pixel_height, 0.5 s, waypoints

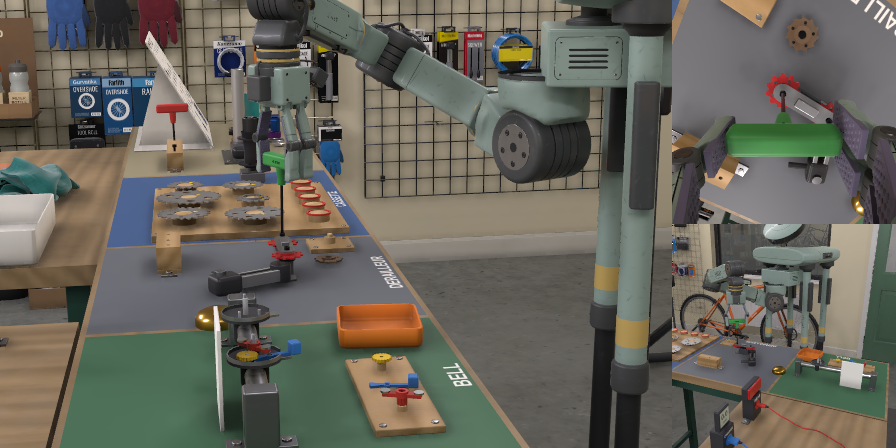R -86 297 1630, 0 100 0, 64 0 -77, 73. Base. Camera 452, 0 23 97, 100 1 0

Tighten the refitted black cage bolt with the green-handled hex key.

R279166152500594500490 B499500500
